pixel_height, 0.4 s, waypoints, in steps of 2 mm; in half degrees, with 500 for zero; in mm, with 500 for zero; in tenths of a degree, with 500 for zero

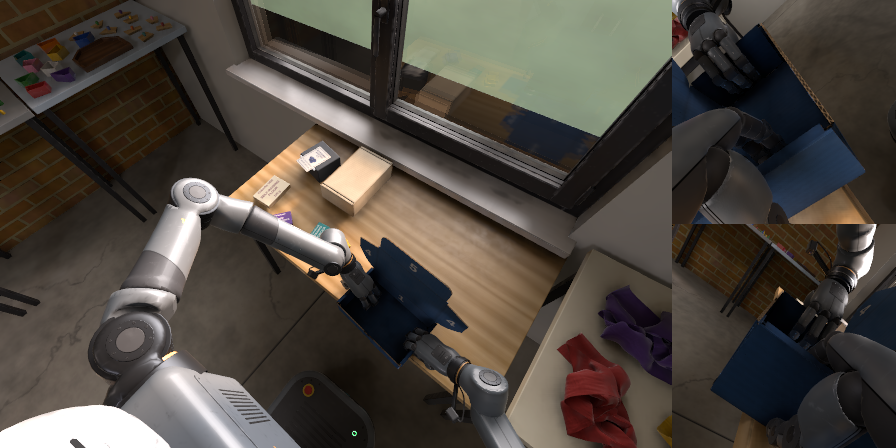R 148 923 138, -25 94 24, -64 -34 69, 8, tips 17 35 122, 25 60 123, 6 59 123, -14 60 120. L -3 922 297, -3 100 4, -74 -5 67, 66, tips 17 -6 123, 27 -88 124, 6 -89 124, -16 -88 121. Base. Camera 1672, -6 85 52, 100 7 0

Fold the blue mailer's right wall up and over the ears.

R413348378505502505492t504528488i499488496m500495498r500498499 L355294368501500505501t500500500i500500500m500499502r500500500 B500500501
